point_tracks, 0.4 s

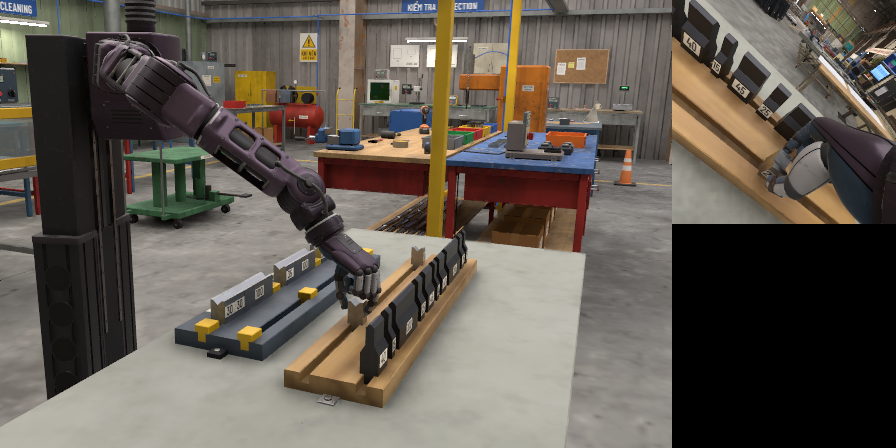R 34 129 1010, -2 97 22, 92 11 -37, 16, tips 13 19 104, 13 58 106, 6 36 62, -9 34 55, -18 33 50. Base. Camera 404, 2 -98 -22
0: (358.7, 230.5, 0.983)
1: (345.9, 301.8, 1.016)
2: (366.8, 305.2, 1.003)
3: (0.013, 0.019, 0.104)
4: (0.013, 0.058, 0.106)
5: (0.006, 0.036, 0.062)
6: (-0.009, 0.034, 0.055)
7: (-0.018, 0.033, 0.050)
base: (0.000, 0.000, 0.000)

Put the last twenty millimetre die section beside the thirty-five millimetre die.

0: (358.7, 232.4, 0.983)
1: (350.5, 304.4, 1.014)
2: (362.2, 306.3, 1.007)
3: (0.014, 0.033, 0.101)
4: (0.015, 0.041, 0.101)
5: (0.006, 0.036, 0.060)
6: (-0.009, 0.034, 0.053)
7: (-0.017, 0.034, 0.048)
base: (0.000, 0.000, 0.001)
